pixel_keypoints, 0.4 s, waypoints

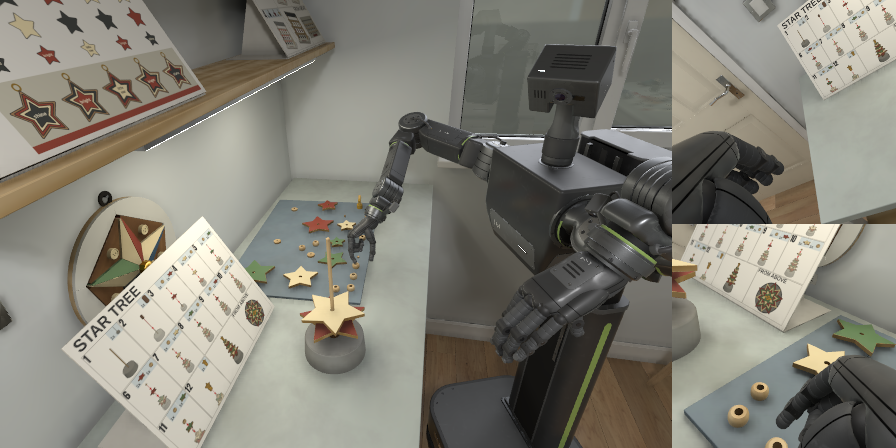R 74 96 1108, 12 99 0, -99 12 -12, 20, tips 13 16 105, 13 62 106, 5 36 62, -9 34 56, -18 32 50. L 240 132 472, 5 87 49, 99 -11 11, 81, tips 13 10 103, 18 -89 104, 3 -90 105, -11 -90 102, -24 -88 86. Base. Camera 704, -5 -87 -49

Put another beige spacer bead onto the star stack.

R511508515524568516508572515t500500500i500499500m499500500r500499500l500500500 L723538500739655500660673500 B500500500
